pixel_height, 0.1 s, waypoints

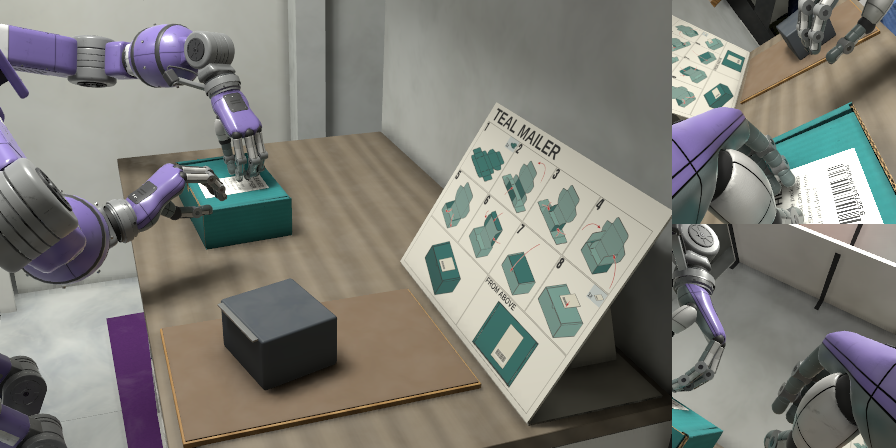R -200 512 1134, 71 48 52, 38 -88 28, 15, tips 15 32 124, 20 62 125, 4 62 125, -13 62 121. L -176 535 1313, 1 100 -1, -58 2 82, 20, tips 15 -31 123, 21 -65 125, 4 -66 125, -12 -68 121. Base. Camera 633, 0 44 90, 100 0 0

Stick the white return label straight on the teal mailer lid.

R208199121t500500500i500499500m500500500r500499501 L230178084500500500506t500504501i500498501m500499501 B500500500
